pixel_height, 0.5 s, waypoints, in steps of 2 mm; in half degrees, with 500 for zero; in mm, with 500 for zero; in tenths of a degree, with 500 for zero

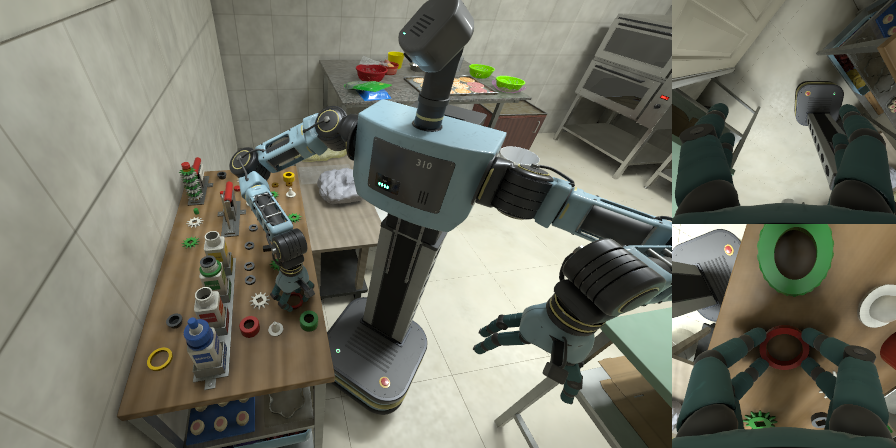R -88 754 517, 0 100 0, -76 0 -65, 36, tips 19 -26 130, 19 26 130, -19 27 130, -19 -26 130. L 331 489 226, 0 100 0, -83 0 56, 112, tips 19 66 131, 19 -66 131, -19 -66 131, -19 66 131. Base. Camera 1628, 3 66 75, 100 -5 0

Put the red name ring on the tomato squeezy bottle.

R292289458500501500485t500513496i500479493m500478493r500522493 L523360570500500500500 B500500500
